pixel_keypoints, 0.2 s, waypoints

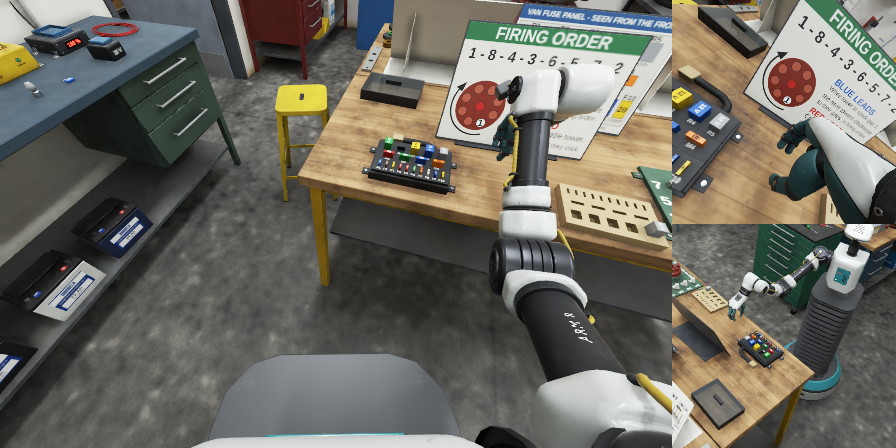R 413 -188 653, -4 60 80, 30 -75 58, 38, tips 15 20 124, 24 74 126, 6 74 125, -10 40 66, -22 39 59. Base. Camera 531, 0 -59 -81

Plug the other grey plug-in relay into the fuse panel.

R721329469688410470685386478t500500500i500500500m500500500r500500500l500500500 B500500500
